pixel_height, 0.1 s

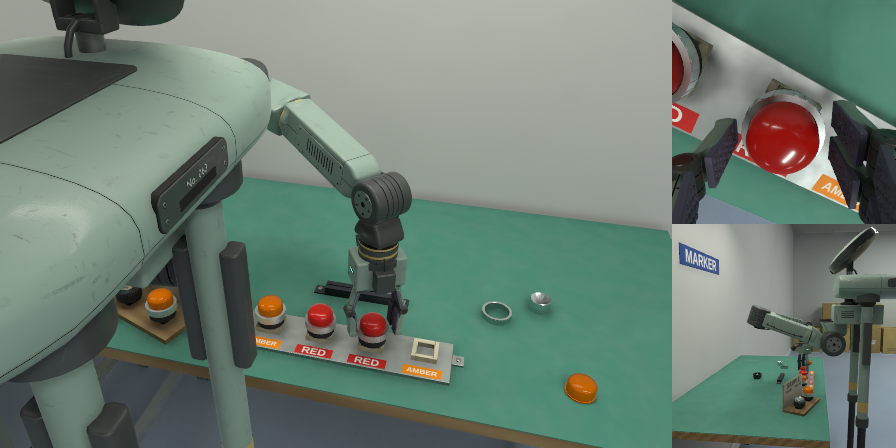R 70 660 749, -1 100 0, 97 0 25, 63. Base. Camera 716, 0 52 85, 100 -1 0

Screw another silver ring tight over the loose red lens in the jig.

R372322056500485500500 B500500500
